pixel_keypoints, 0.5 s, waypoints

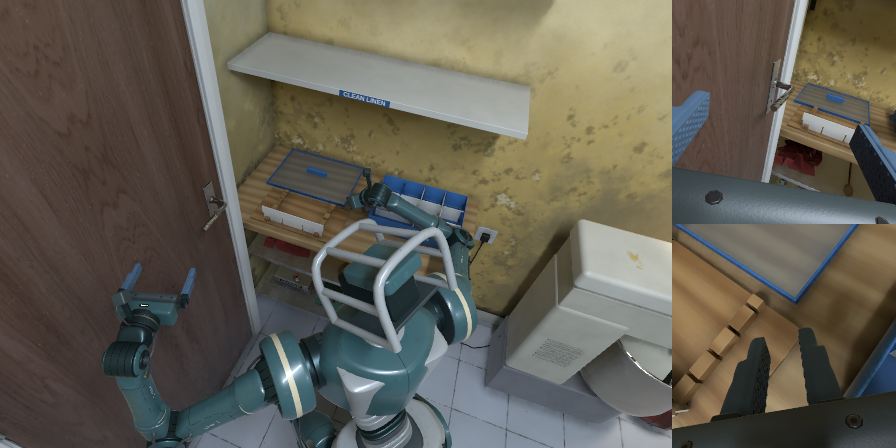R 64 -82 1396, -34 5 94, 89 -30 34, 24. L -384 108 864, 2 -68 74, 99 9 6, 110. Base. Camera 1066, 5 -68 -73

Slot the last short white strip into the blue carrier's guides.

R487459499464479477471468486 L309639500 B500500500
